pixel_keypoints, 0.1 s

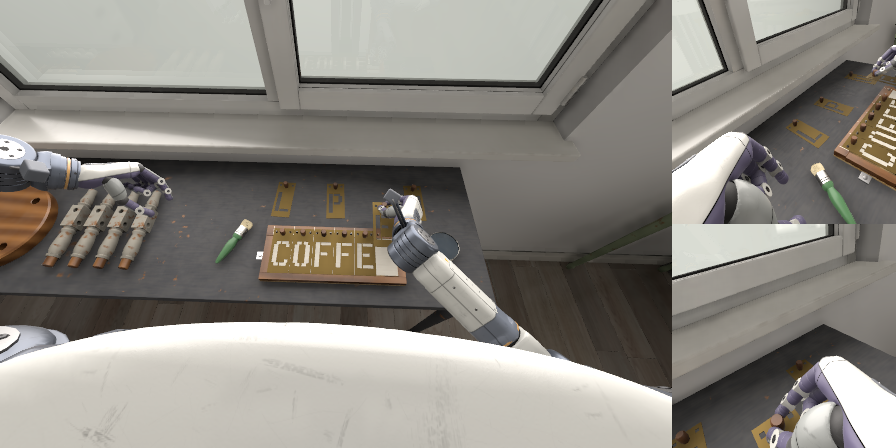R 132 -49 696, -45 -14 88, 79 -53 32, 3, tips 15 34 124, 16 58 125, 7 45 63, -10 42 56, -22 42 51. L -401 -46 591, 40 65 64, -53 74 -42, 21, tips 15 -21 124, 15 -72 125, 6 -43 74, -10 -41 66, -21 -40 59. Base. Head 4 60. Camera 1439, 0 -50 -87

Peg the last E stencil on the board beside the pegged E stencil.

R586506478550497483554493480t501514496i502488496m500500500r500500500l500500500 L271404499316476502328460497t500500500m500500500r500500499l500500500 B500500500
